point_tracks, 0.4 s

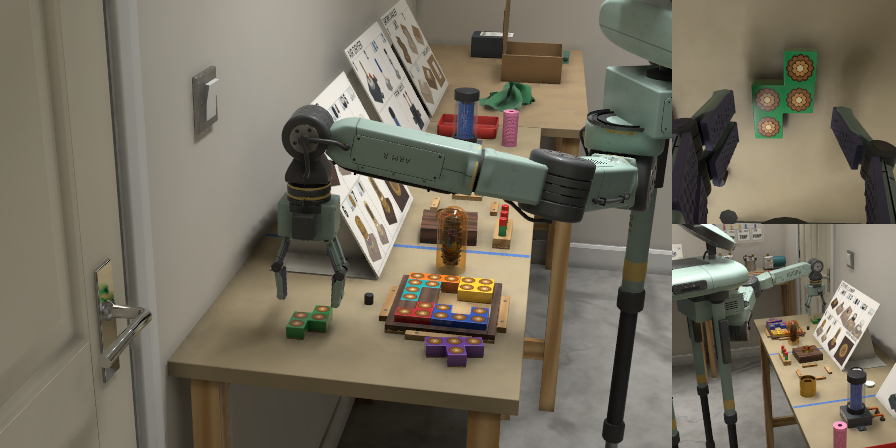R -40 100 1492, 0 94 35, -98 -7 17, 73. Base. Camera 680, 0 -94 -35
0: (308.2, 214.6, 1.450)
1: (339.0, 292.0, 1.484)
2: (278.8, 287.0, 1.500)
base: (0.000, 0.000, 0.000)

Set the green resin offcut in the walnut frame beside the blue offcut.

0: (308.9, 230.1, 1.458)
1: (339.4, 306.7, 1.493)
2: (279.5, 301.6, 1.509)
